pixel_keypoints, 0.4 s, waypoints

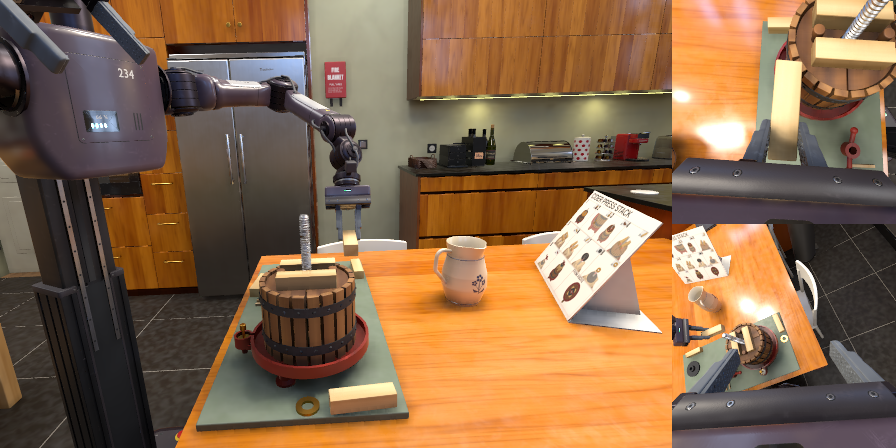R -259 -187 399, 64 73 23, -20 45 -87, 110. L 32 28 879, 3 97 -24, -100 4 0, 31. Base. Camera 1265, -3 -97 -25

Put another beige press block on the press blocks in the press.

R173119499305242499213250498 L496437393494515388503515389 B500500500
